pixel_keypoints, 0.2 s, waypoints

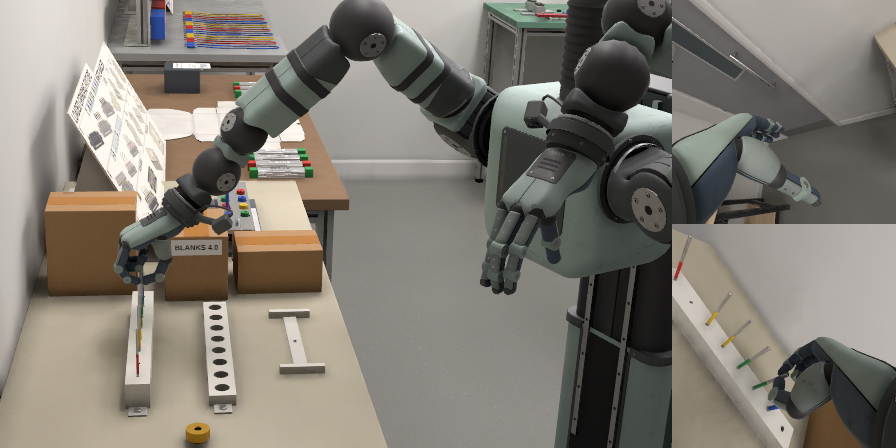R -287 89 1629, -15 95 29, -94 -5 -34, 0, tips 14 29 90, 16 44 91, 6 36 60, -8 34 54. L 181 41 1082, -4 94 33, 72 -21 66, 81, tips 13 10 103, 18 -89 104, 3 -89 105, -11 -90 102. Base. Camera 718, 4 -94 -33

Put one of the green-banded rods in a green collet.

R312473500312590500294590500t500502500i500499500m500500500r500500500 L697383500 B500500500
